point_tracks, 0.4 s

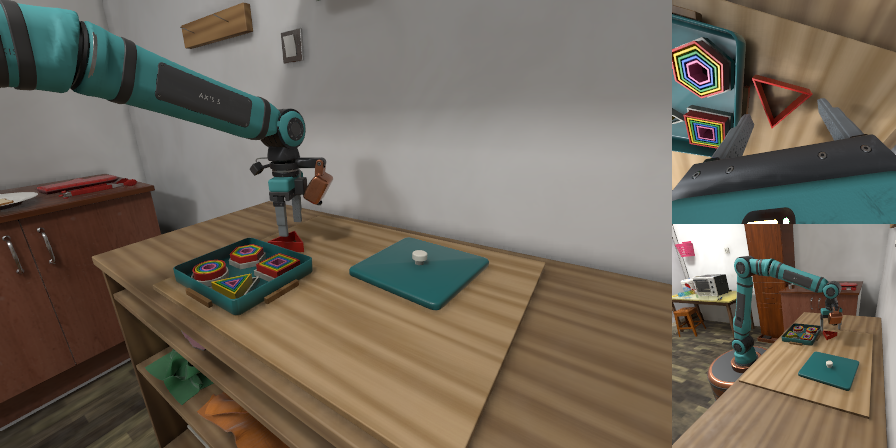R -110 0 802, 4 94 33, 21 -34 92, 90. Base. Camera 340, -5 -94 -34
0: (285.2, 174.2, 0.762)
1: (281.8, 230.9, 0.751)
2: (297.1, 215.7, 0.853)
base: (0.000, 0.000, 0.000)

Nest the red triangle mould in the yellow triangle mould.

0: (285.7, 174.3, 0.769)
1: (282.9, 230.6, 0.758)
2: (296.9, 215.4, 0.860)
